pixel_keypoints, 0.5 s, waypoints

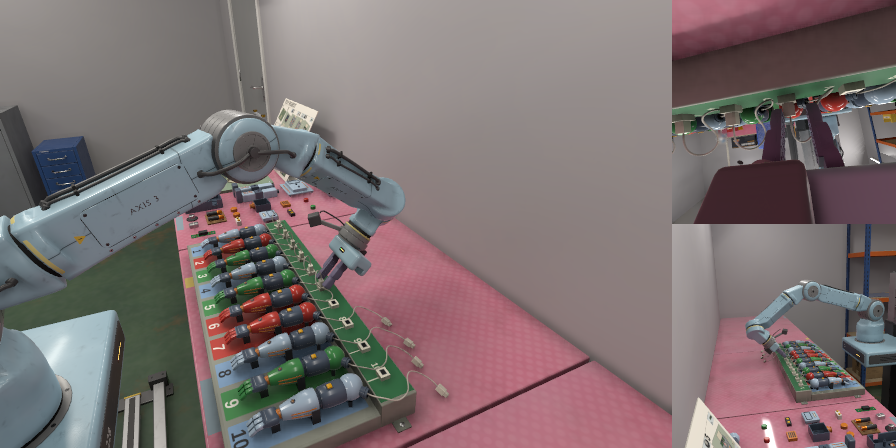R -26 107 808, -61 79 6, 42 39 -82, 23. Base. Camera 492, -3 -90 -44

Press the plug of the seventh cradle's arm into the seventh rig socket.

R522496494486560501494574501 B500500500
